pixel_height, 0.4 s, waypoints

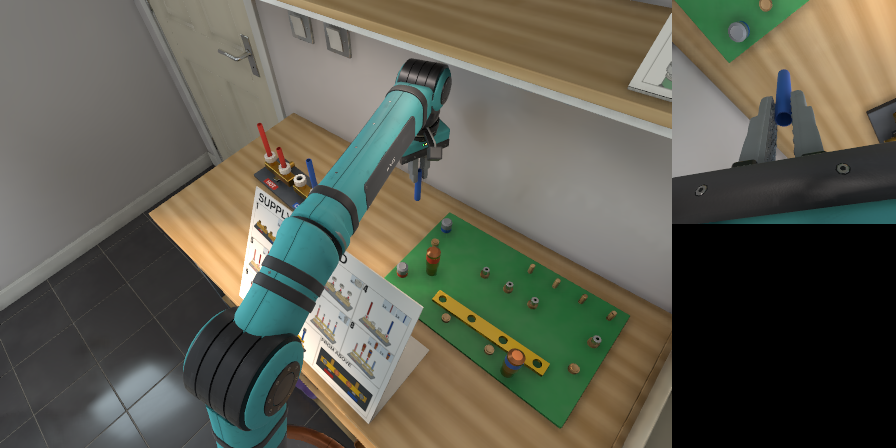R 105 644 636, 0 100 0, -92 0 -39, 14. Base. Camera 833, -10 78 62, 99 13 0

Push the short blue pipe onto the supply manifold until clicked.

R352152196501499500494
